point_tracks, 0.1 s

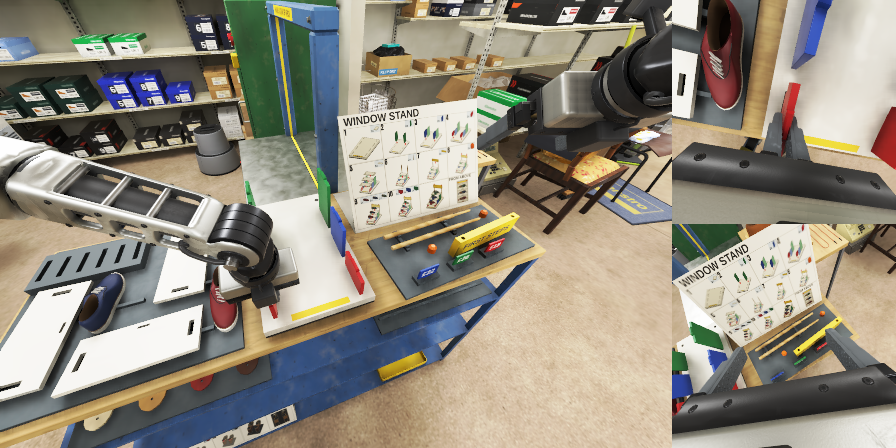R 282 -123 357, 0 5 100, 100 0 0, 110. L -123 137 453, -6 59 80, 94 -23 24, 7. Base. Camera 1339, 0 -72 -69
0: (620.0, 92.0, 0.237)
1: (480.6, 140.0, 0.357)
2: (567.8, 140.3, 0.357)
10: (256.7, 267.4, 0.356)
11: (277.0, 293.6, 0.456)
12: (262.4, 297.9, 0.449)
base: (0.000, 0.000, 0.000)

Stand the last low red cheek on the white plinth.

10: (257.0, 269.8, 0.361)
11: (275.1, 295.7, 0.459)
12: (264.5, 299.0, 0.454)
